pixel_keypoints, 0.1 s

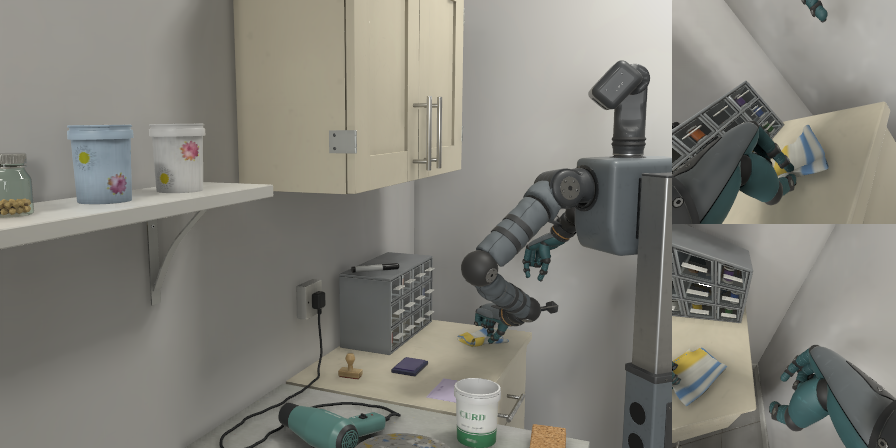R 575 147 1979, -14 99 7, -47 -13 88, 20, tips 15 23 124, 15 71 126, 6 43 75, -10 40 66, -21 39 60. L 422 306 1894, -17 80 57, 35 59 -73, 1, tips 14 -28 124, 18 -43 123, 6 -45 63, -10 -42 56, -22 -42 51. Camera 621, -1 -99 -15

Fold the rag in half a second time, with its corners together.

R703513500700576502692572498t500500500i500500499m500500500r500500500l500501499 L658598510648649510645644507t502492498i501505498m500500500r500500500l501501500
